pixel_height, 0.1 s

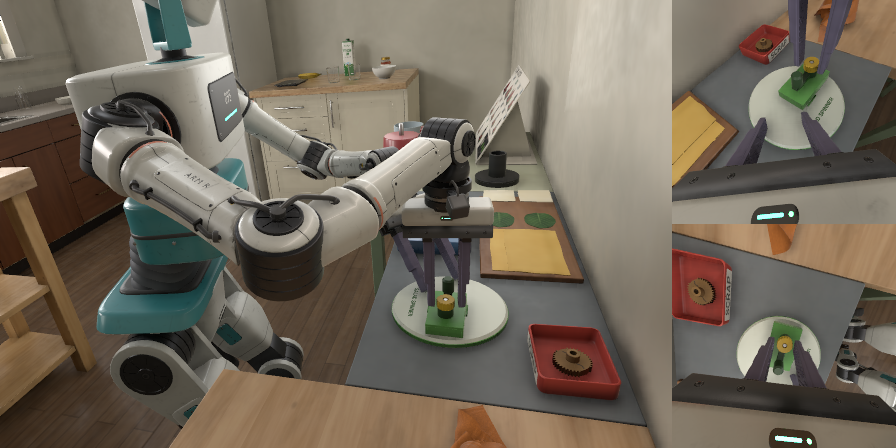R 137 428 611, 0 100 -1, -98 0 20, 36. L 152 466 727, 31 72 -62, -90 0 -44, 64. Base. Camera 497, -4 42 91, 99 10 0

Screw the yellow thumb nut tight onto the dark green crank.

R446297068500501500500 L438284016503500501501
